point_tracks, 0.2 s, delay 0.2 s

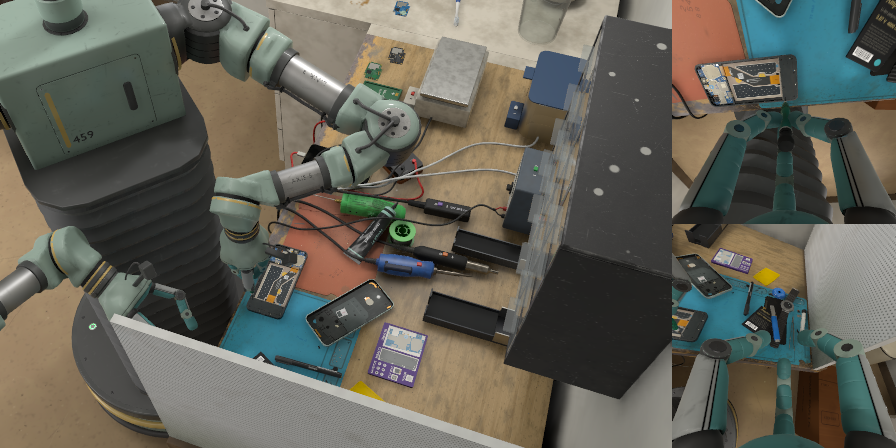R -266 192 1228, 77 61 20, -51 77 -37, 36, tips 0 -26 146, 23 13 147, -22 12 146. L -163 97 1353, -2 58 82, 11 81 -57, 6, tips 0 14 146, 9 -5 147, -8 -3 146. Base. Camera 1259, 1 -58 -82
0: (121.2, 294.3, 1.204)
1: (189.0, 322.1, 1.239)
2: (169.7, 349.2, 1.218)
3: (0.000, -0.026, 0.146)
4: (0.023, 0.013, 0.147)
5: (-0.022, 0.012, 0.146)
10: (242.9, 238.9, 1.255)
11: (248.7, 280.5, 1.345)
12: (248.1, 268.7, 1.360)
13: (0.000, 0.014, 0.146)
14: (0.009, -0.005, 0.147)
15: (-0.008, -0.003, 0.146)
base: (0.000, 0.000, 0.000)

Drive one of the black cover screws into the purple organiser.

0: (121.1, 294.4, 1.204)
1: (189.0, 322.1, 1.239)
2: (169.6, 349.3, 1.218)
3: (0.000, -0.025, 0.146)
4: (0.022, 0.013, 0.146)
10: (241.3, 239.5, 1.254)
11: (259.7, 280.1, 1.347)
12: (234.4, 270.5, 1.358)
13: (0.001, -0.020, 0.122)
14: (-0.021, 0.021, 0.116)
15: (0.017, 0.018, 0.122)
